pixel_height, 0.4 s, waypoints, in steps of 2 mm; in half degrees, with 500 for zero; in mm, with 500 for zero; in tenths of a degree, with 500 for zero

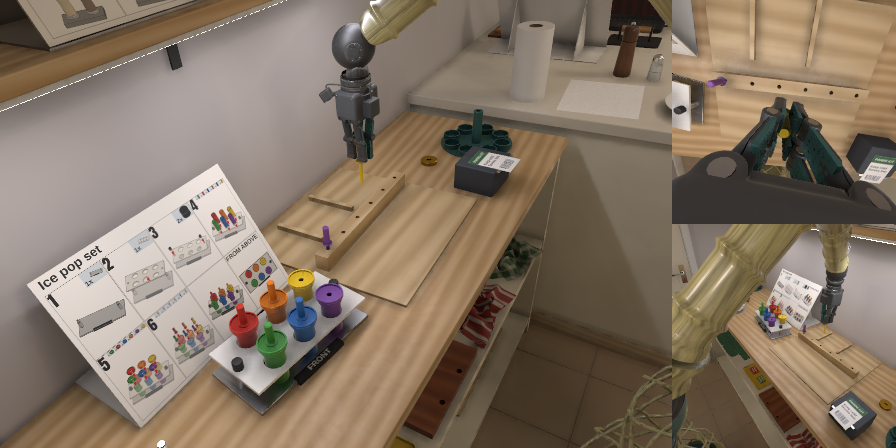R 9 534 1035, 0 100 0, 66 0 75, 8. Base. Camera 1616, -5 58 82, 100 8 0

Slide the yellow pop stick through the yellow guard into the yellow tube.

R326186542500500500492 B500500500
